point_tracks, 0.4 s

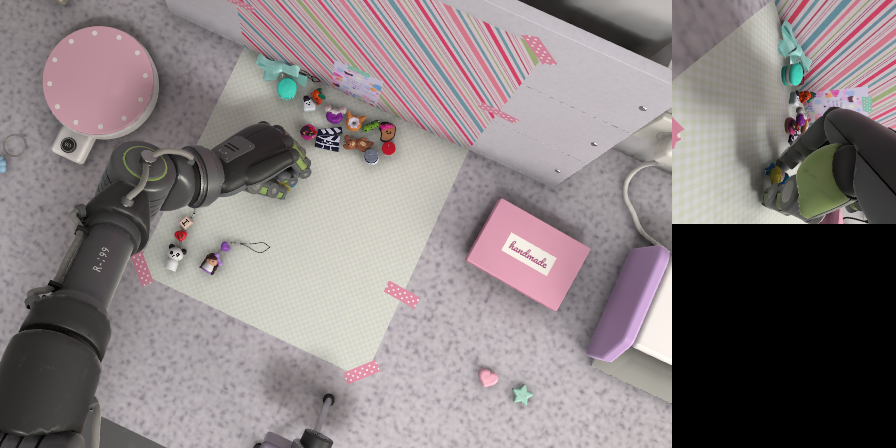R -61 -57 907, 46 41 78, 59 -80 7, 9, tips 15 32 114, 19 66 113, 6 50 70, -12 46 63, -26 44 58. Camera 1673, 0 -9 -100
0: (227.0, 124.3, 0.813)
1: (277.3, 185.5, 0.906)
2: (291.8, 166.0, 0.908)
3: (0.015, 0.032, 0.114)
4: (0.019, 0.066, 0.113)
5: (0.006, 0.050, 0.070)
6: (-0.012, 0.046, 0.063)
7: (-0.026, 0.044, 0.058)

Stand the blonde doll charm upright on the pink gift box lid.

0: (227.6, 123.0, 0.809)
1: (280.3, 181.4, 0.903)
2: (290.3, 168.0, 0.904)
3: (0.017, 0.038, 0.112)
4: (0.020, 0.062, 0.112)
5: (0.006, 0.050, 0.067)
6: (-0.012, 0.046, 0.061)
7: (-0.025, 0.044, 0.055)
